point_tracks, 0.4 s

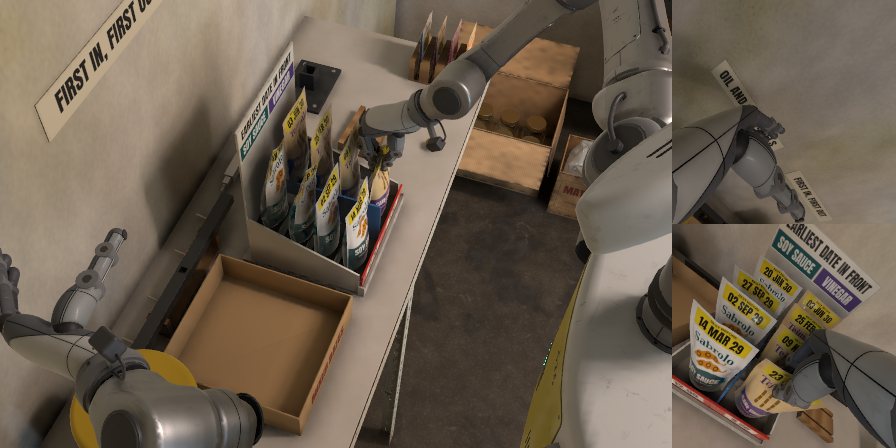R 75 -113 1508, -6 60 80, -95 -28 14, 0, tips 16 39 135, 25 53 135, 7 53 136, -12 52 131. L -274 25 806, -9 -80 59, 97 -21 -14, 104, tips 9 10 133, 25 -112 135, 7 -113 135, -11 -113 131. Base. Camera 1294, 0 -61 -79
0: (382.7, 115.4, 1.412)
1: (381.1, 162.9, 1.507)
2: (370.6, 159.9, 1.510)
3: (0.016, 0.039, 0.135)
4: (0.025, 0.053, 0.135)
5: (0.007, 0.053, 0.136)
6: (-0.012, 0.052, 0.131)
10: (38.1, 358.9, 0.735)
11: (112.6, 235.1, 0.797)
12: (-4.0, 261.0, 0.815)
13: (0.009, 0.010, 0.133)
14: (0.025, -0.112, 0.135)
15: (0.007, -0.113, 0.135)
16: (-0.011, -0.113, 0.131)
base: (0.000, 0.000, 0.000)

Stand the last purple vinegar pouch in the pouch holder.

0: (386.2, 123.0, 1.424)
1: (381.7, 169.1, 1.520)
2: (371.4, 165.8, 1.522)
3: (0.018, 0.048, 0.132)
4: (0.024, 0.048, 0.134)
5: (0.006, 0.051, 0.135)
6: (-0.011, 0.051, 0.131)
10: (38.7, 358.9, 0.735)
11: (113.0, 235.1, 0.797)
12: (-3.6, 260.9, 0.814)
